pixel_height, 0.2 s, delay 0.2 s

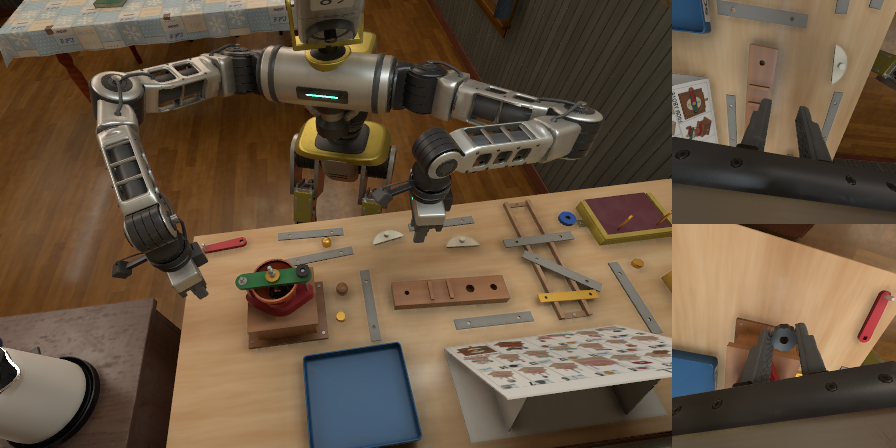R -310 661 316, 0 100 0, -56 0 83, 27. L 138 606 406, 0 100 0, -1 0 100, 29. Base. Camera 827, -4 82 57, 100 4 0

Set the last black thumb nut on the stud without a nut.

R218271228500467500473 L417228222 B500500500
